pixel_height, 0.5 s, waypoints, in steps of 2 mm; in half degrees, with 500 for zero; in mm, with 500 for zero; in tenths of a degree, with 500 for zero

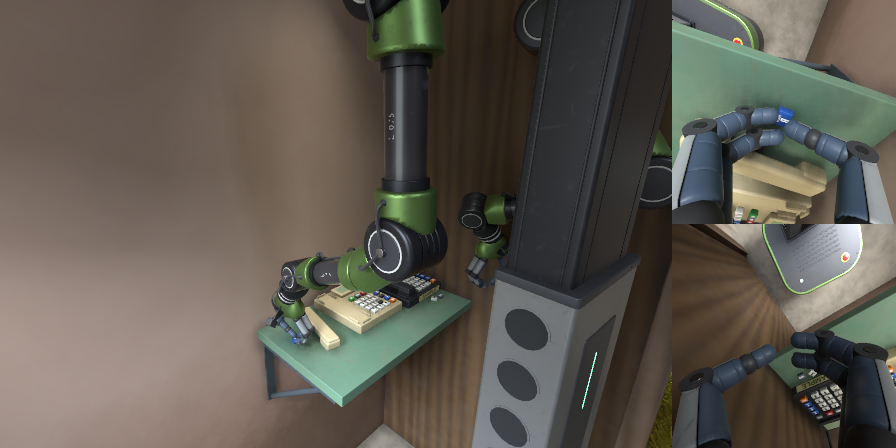R 424 464 893, 0 100 0, -97 0 -26, 14, tips 0 -16 130, 12 15 131, -12 14 130. L -110 586 821, 14 98 11, -82 6 57, 2, tips 0 9 129, 12 -14 131, -12 -6 129. Base. Camera 1392, 0 30 95, 100 0 0

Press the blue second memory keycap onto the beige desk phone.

R486284464t500500500i500501500m500500499 L307321423500501501498t500496498i500507496m500501499 B500500500
